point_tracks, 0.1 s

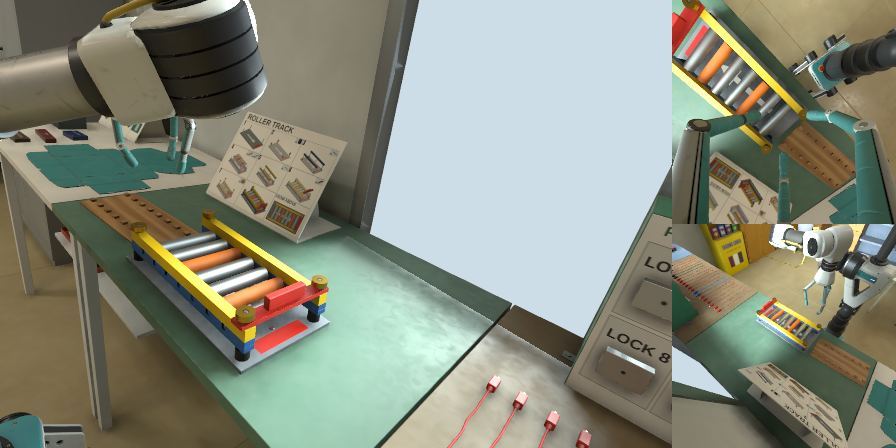R -327 -119 713, -16 91 39, -88 -31 37, 79, tips 0 -46 200, 40 23 200, -40 23 200. Base. Camera 453, 16 -91 -38
0: (159.0, 93.1, 0.666)
1: (179.9, 166.4, 0.695)
2: (142.4, 153.3, 0.731)
3: (0.000, -0.046, 0.200)
4: (0.040, 0.023, 0.200)
5: (-0.040, 0.023, 0.200)
base: (0.000, 0.000, 0.000)

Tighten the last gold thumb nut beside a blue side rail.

0: (159.6, 92.6, 0.666)
1: (180.7, 165.9, 0.695)
2: (143.0, 152.9, 0.731)
